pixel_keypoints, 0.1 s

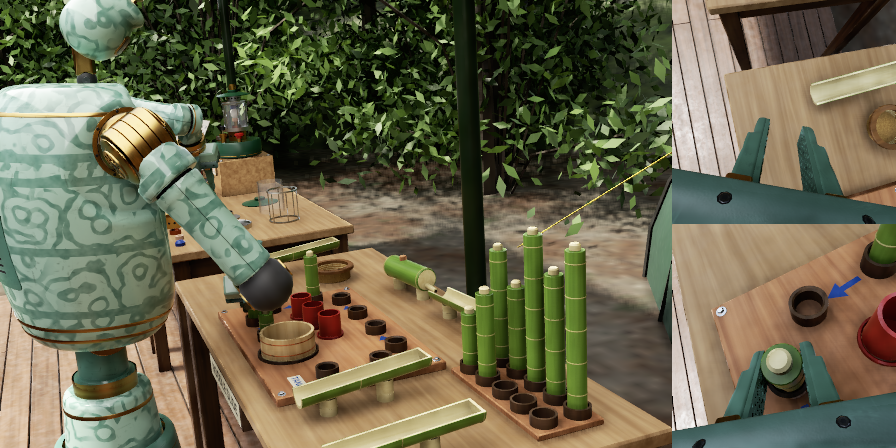R -185 185 1876, 1 50 86, 99 -9 5, 30. L -338 -97 2127, 12 73 67, 99 -6 -11, 28. Base. Camera 660, -8 -97 -23

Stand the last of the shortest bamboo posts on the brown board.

R413587501414623501423621500 L358387500
